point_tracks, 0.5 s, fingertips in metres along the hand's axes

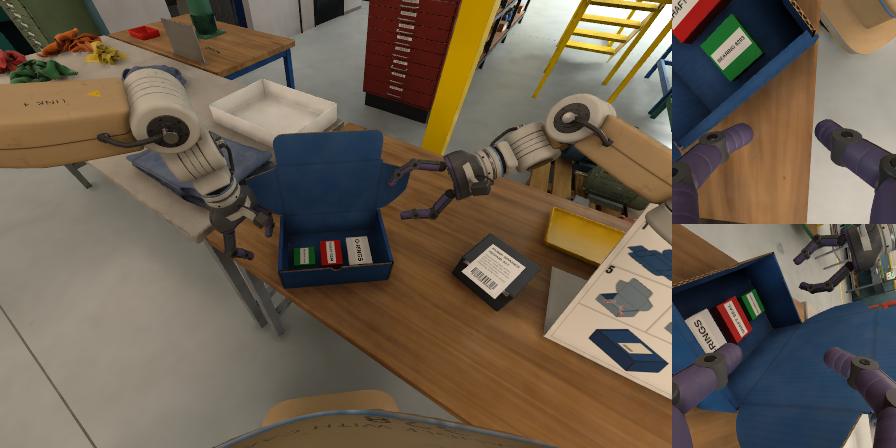R 129 -51 533, -90 35 27, -43 -82 -38, 58, tips 0 -38 146, 0 37 147. L -164 40 566, 16 59 79, -52 73 -45, 44, tips 0 30 146, 0 -30 147. Base. Head -6 50. Camera 565, 0 -64 -77
0: (462.2, 173.1, 0.500)
1: (406.6, 213.4, 0.548)
2: (393.3, 179.8, 0.518)
3 thumb: (0.000, -0.038, 0.146)
4 index: (0.000, 0.037, 0.147)
10: (230.9, 205.2, 0.471)
11: (247.3, 253.8, 0.552)
12: (266.8, 230.8, 0.580)
13 thumb: (0.000, 0.030, 0.146)
14 index: (0.000, -0.030, 0.147)
base: (0.000, 0.000, 0.000)
head: (-0.106, 0.873)

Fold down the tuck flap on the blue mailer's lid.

0: (465.9, 166.4, 0.497)
1: (405.4, 201.4, 0.540)
2: (396.5, 165.7, 0.518)
3 thumb: (0.000, -0.036, 0.146)
4 index: (0.000, 0.035, 0.147)
10: (222.6, 203.3, 0.488)
11: (256.8, 251.9, 0.555)
12: (271.2, 226.5, 0.584)
14 index: (0.000, -0.030, 0.146)
